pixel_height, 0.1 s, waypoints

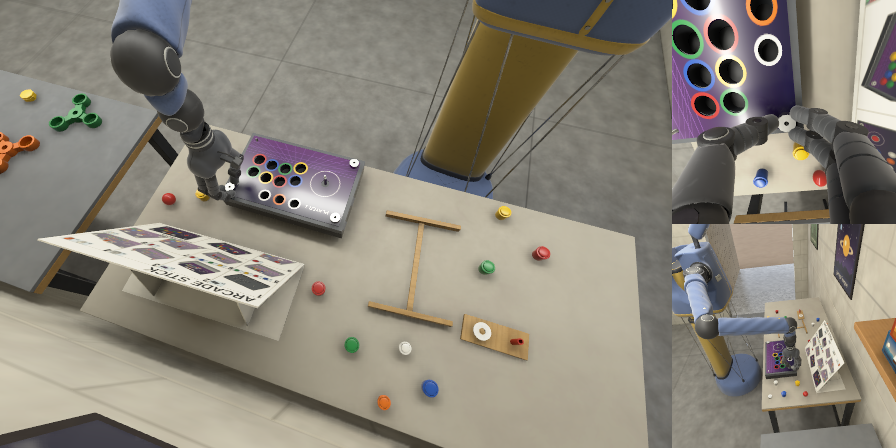R -284 682 408, 0 100 1, -47 1 -88, 13, tips 0 -18 175, 15 17 177, -15 17 177. Base. Camera 765, -1 92 40, 100 1 0

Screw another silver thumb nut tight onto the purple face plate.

R228184083500567500488t500505498i500498499m500497499
